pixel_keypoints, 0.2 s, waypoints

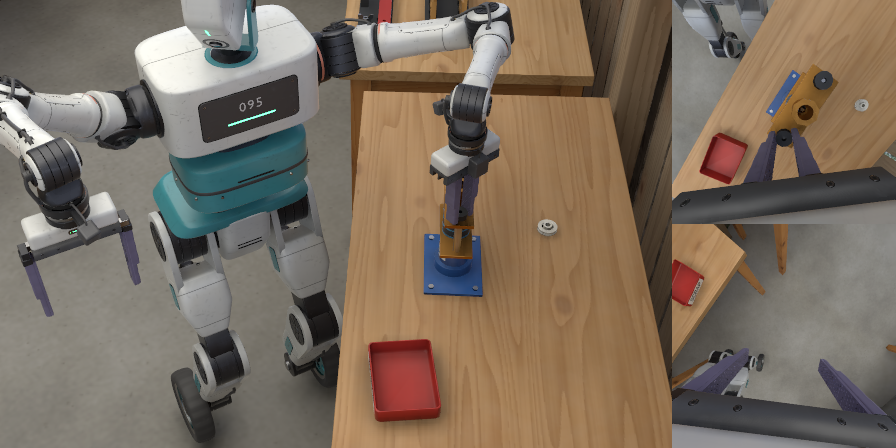R -380 103 1484, 2 71 70, -89 33 -31, 128. L 236 -23 1821, 2 71 70, 79 -44 42, 28. Camera 2301, -2 -71 -70

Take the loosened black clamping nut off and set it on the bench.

R240516500302572500210622500 L626408498624474496621484501
